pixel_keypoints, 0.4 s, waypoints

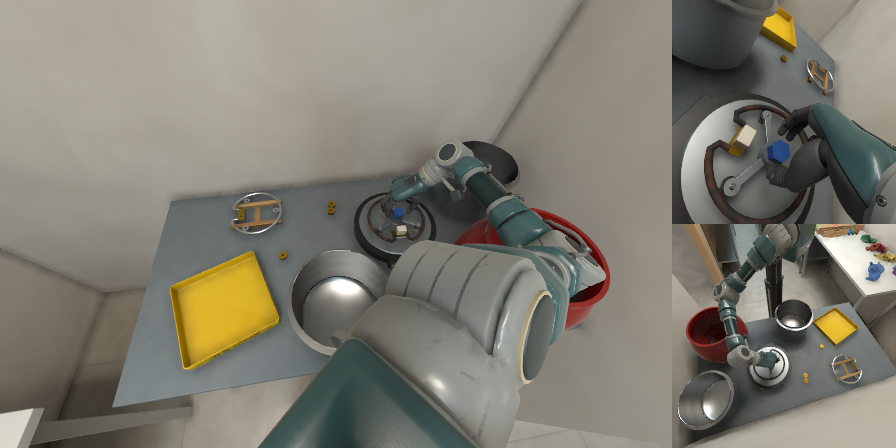R 195 -39 771, 0 55 83, -100 8 -5, 48, tips 15 15 124, 24 78 125, 6 78 125, -10 41 63, -21 40 57. Base. Head -48 56. Camera 733, 0 -56 -83

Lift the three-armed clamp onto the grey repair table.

R570444509573481508548483508t500500500i500500500m500500500r500499503l500500501 B500500500 E500500
